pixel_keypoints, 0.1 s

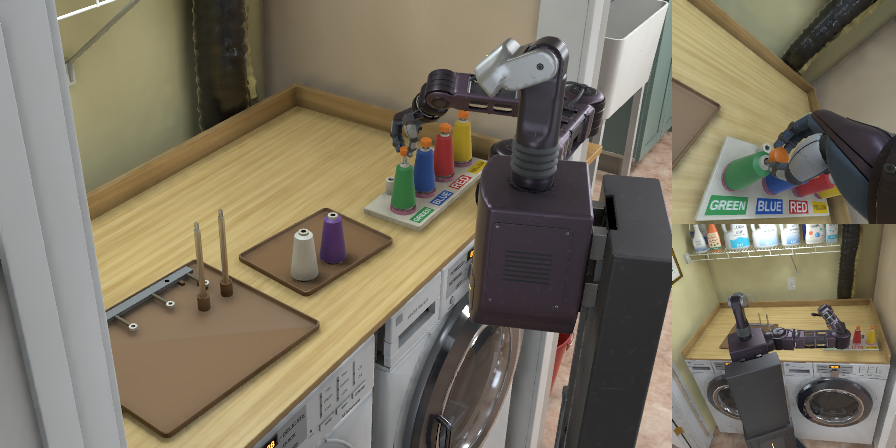R 148 -160 1971, 2 83 56, -55 -46 70, 16, tips 13 25 104, 21 53 105, 6 54 105, -8 36 47, -18 35 43. Base. Camera 1054, 0 -85 -52

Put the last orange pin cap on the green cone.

R569314502571393505565387499t501514496i499495499m499493497r500500500l500500500 B500500500
